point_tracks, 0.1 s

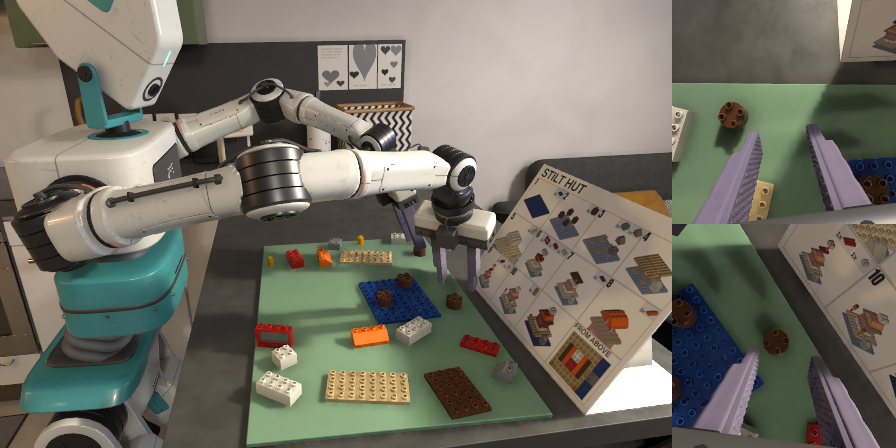R 233 105 885, 21 75 63, 84 20 -50, 48. L 186 37 1083, 38 82 43, 27 35 -90, 44. Base. Camera 1415, -2 -93 -37
0: (453.7, 232.1, 0.809)
1: (439.4, 273.5, 0.902)
2: (474.0, 282.5, 0.868)
10: (397.7, 195.8, 1.031)
11: (419.9, 244.3, 1.054)
12: (408.4, 233.8, 1.112)
base: (0.000, 0.000, 0.000)

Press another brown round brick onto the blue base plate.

0: (452.0, 239.3, 0.843)
1: (439.3, 278.4, 0.936)
2: (472.5, 287.2, 0.901)
10: (401.4, 191.9, 1.080)
11: (422.3, 239.2, 1.098)
12: (412.7, 228.8, 1.159)
